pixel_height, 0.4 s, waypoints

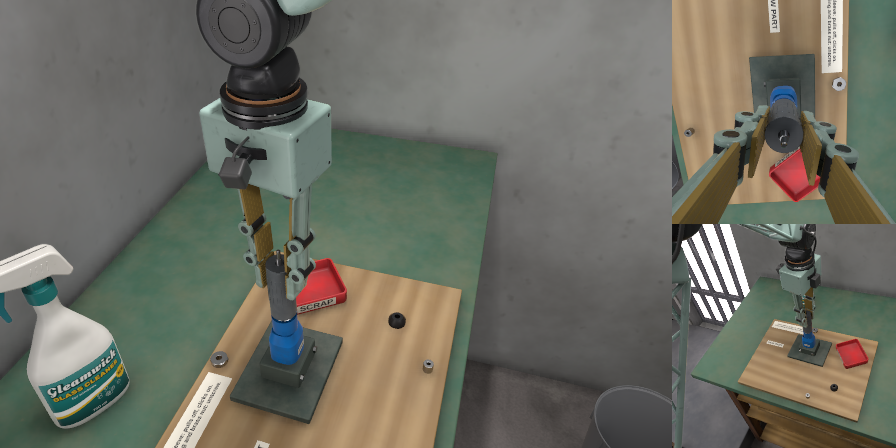R -76 496 524, 0 100 0, -88 0 48, 35. Camera 727, 0 62 78, 100 0 0

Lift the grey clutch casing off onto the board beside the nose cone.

R279271233500422500491
